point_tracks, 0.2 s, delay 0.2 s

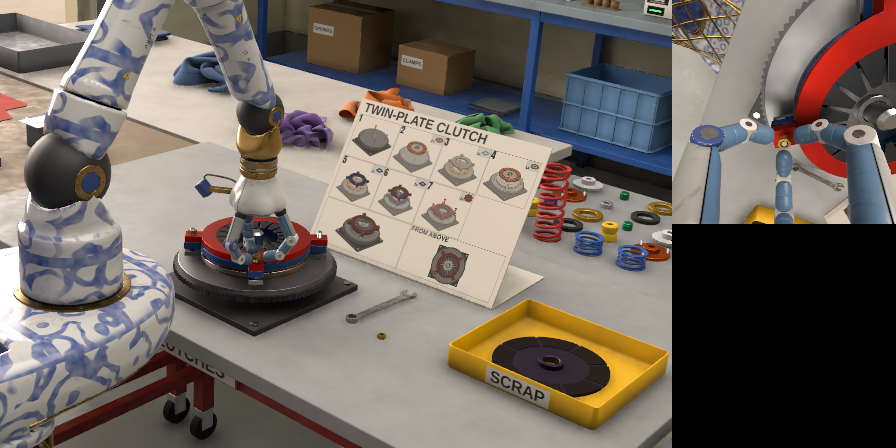R -131 58 1753, -6 93 37, 64 -25 73, 24, tips 0 -20 133, 17 10 132, -17 10 132. Base. Camera 822, 6 -93 -37
0: (256.9, 189.9, 1.708)
1: (245.5, 262.3, 1.737)
2: (264.0, 254.9, 1.769)
3: (0.000, -0.020, 0.133)
4: (0.017, 0.010, 0.132)
5: (-0.017, 0.010, 0.132)
base: (0.000, 0.000, 0.000)

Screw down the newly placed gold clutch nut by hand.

0: (257.5, 190.4, 1.709)
1: (257.8, 264.5, 1.734)
2: (251.9, 253.7, 1.773)
3: (0.000, -0.020, 0.132)
